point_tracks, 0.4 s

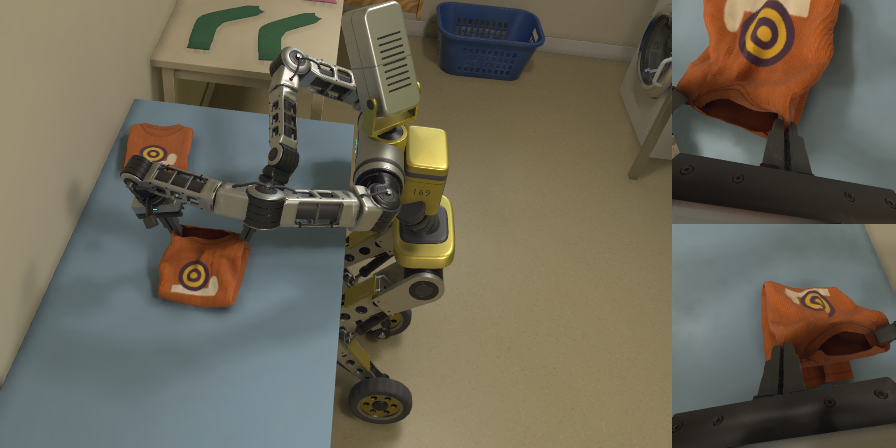R -220 28 1755, -45 89 10, -86 -40 -32, 2. L -389 12 1743, 22 60 77, -97 5 24, 4. Base. Camera 1368, 10 -71 -70
0: (266.5, 190.6, 1.744)
1: (248.9, 236.4, 1.759)
2: (240.7, 232.8, 1.752)
10: (153.7, 196.7, 1.651)
11: (169.8, 228.2, 1.746)
12: (178.7, 227.8, 1.740)
base: (0.000, 0.000, 0.000)

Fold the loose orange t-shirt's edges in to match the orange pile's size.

0: (269.2, 195.5, 1.770)
1: (250.8, 240.1, 1.785)
2: (242.2, 236.1, 1.777)
10: (155.3, 198.3, 1.684)
11: (171.8, 231.6, 1.773)
12: (180.3, 230.9, 1.767)
